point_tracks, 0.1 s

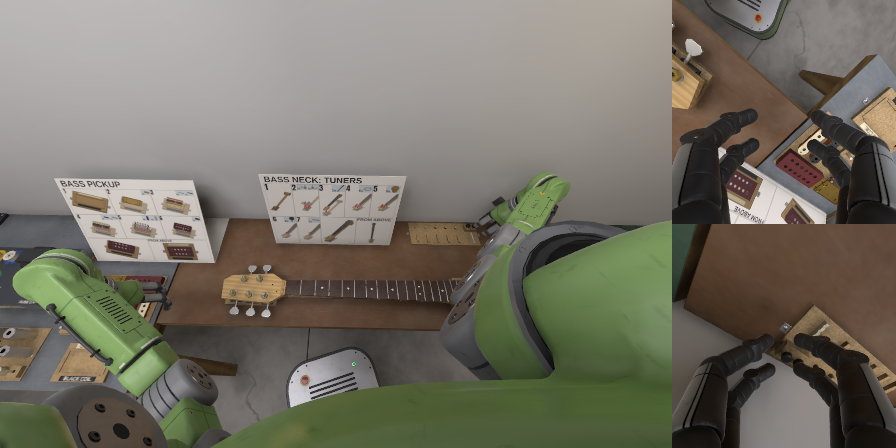R 539 7 887, -13 40 91, -78 52 -34, 20, tips 18 -18 147, 18 18 146, -18 18 147, -18 -18 147. L -492 228 640, 0 54 84, -78 53 -34, 55, tips 19 36 147, 18 -36 147, -18 -36 147, -18 35 147. Base. Head -16 57. Camera 801, 0 -54 -84
0: (508.0, 210.2, 0.778)
1: (485.6, 222.0, 0.893)
2: (479.2, 227.7, 0.880)
3: (0.018, -0.018, 0.147)
4: (0.018, 0.018, 0.146)
5: (-0.018, 0.018, 0.147)
6: (-0.018, -0.018, 0.147)
10: (113.4, 296.1, 0.539)
11: (133.3, 318.8, 0.627)
12: (163.0, 300.2, 0.653)
13: (0.019, 0.036, 0.147)
14: (0.018, -0.036, 0.147)
15: (-0.018, -0.036, 0.147)
16: (-0.018, 0.035, 0.147)
base: (0.000, 0.000, 0.000)
head: (-0.279, 0.995)

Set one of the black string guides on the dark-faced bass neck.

0: (507.4, 210.7, 0.778)
1: (485.1, 222.3, 0.894)
2: (478.7, 228.1, 0.880)
3: (0.018, -0.018, 0.146)
4: (0.018, 0.019, 0.146)
5: (-0.018, 0.019, 0.146)
10: (113.2, 296.2, 0.539)
11: (133.3, 318.8, 0.627)
12: (162.9, 300.3, 0.653)
14: (0.018, -0.035, 0.146)
